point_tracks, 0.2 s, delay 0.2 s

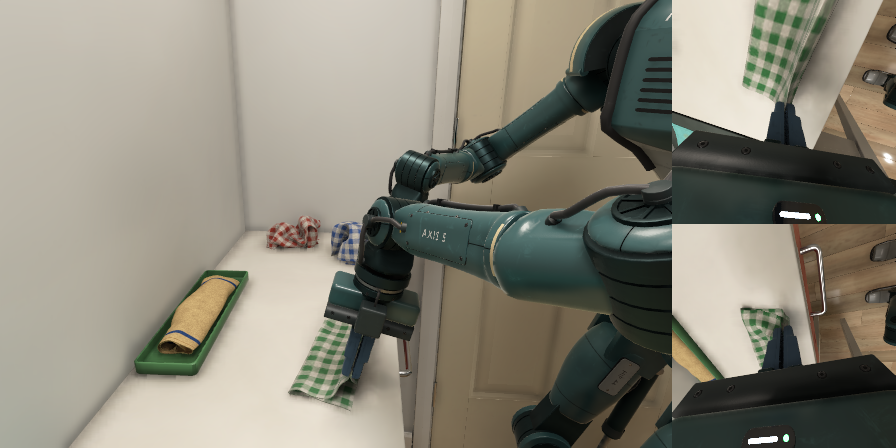R 87 100 837, -24 91 35, 96 27 -4, 2. L 23 190 606, -24 91 33, 96 27 -3, 2. Base. Camera 1208, 0 -95 -32
0: (401.1, 218.1, 0.795)
1: (376.3, 275.4, 0.837)
2: (387.9, 278.8, 0.836)
10: (376.3, 287.6, 0.566)
11: (359.9, 367.1, 0.606)
12: (343.8, 362.5, 0.606)
base: (0.000, 0.000, 0.000)

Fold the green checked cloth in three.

0: (374.8, 216.3, 0.803)
1: (362.9, 276.5, 0.844)
2: (374.4, 277.8, 0.842)
10: (346.3, 286.0, 0.571)
11: (347.0, 367.0, 0.609)
12: (332.3, 365.1, 0.610)
